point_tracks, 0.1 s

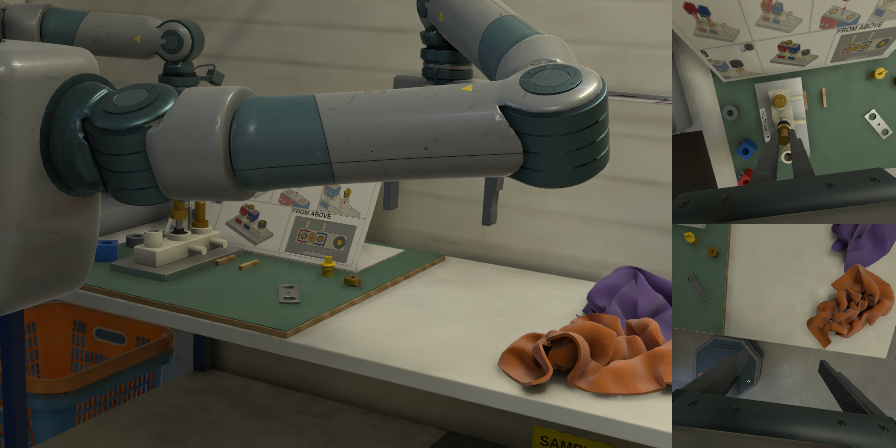R 132 -21 1327, -4 97 22, 86 15 -49, 128. L -270 -52 1769, -4 97 23, 86 15 -49, 18. Base. Camera 495, 4 -97 -23
0: (443.8, 113.4, 1.300)
1: (387.0, 198.7, 1.363)
2: (491.8, 214.6, 1.291)
10: (177.9, 122.8, 1.741)
11: (186.5, 194.0, 1.759)
12: (168.9, 191.0, 1.778)
base: (0.000, 0.000, 0.000)

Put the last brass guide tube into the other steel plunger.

0: (443.6, 113.4, 1.300)
1: (387.1, 198.8, 1.363)
2: (491.8, 214.6, 1.291)
10: (177.4, 126.8, 1.743)
11: (181.9, 197.1, 1.766)
12: (172.8, 195.6, 1.775)
